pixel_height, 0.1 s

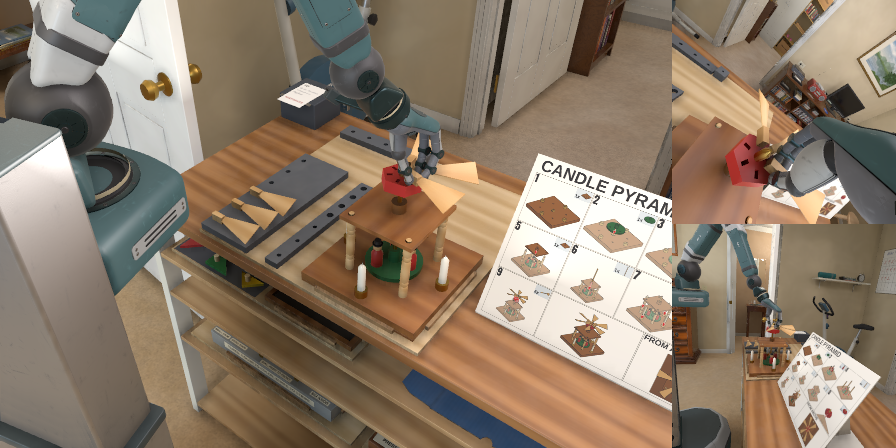R 126 587 854, 6 99 -11, 84 1 55, 9, tips 14 34 124, 23 58 126, 7 59 125. Base. Camera 843, 0 63 78, 100 1 0

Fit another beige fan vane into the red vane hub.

R417171256486473488491t501503499i500498500m500499499 B500500500
